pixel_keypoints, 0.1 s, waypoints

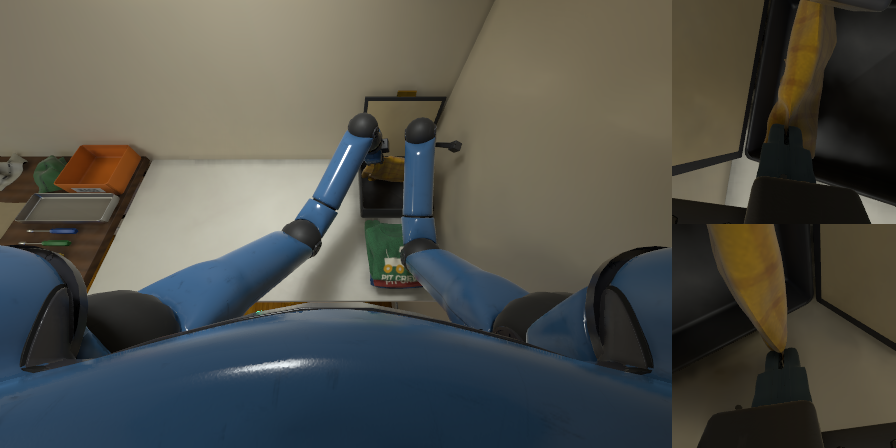R 312 -225 783, 42 5 91, 0 -100 5, 2. L 150 -229 776, 36 5 93, 1 100 -6, 2. Base. Head 0 63. Camera 752, 0 -45 -89

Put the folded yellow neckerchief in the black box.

R584398506588417505588411505 L535394508542415508542410507 B500500500 E501500
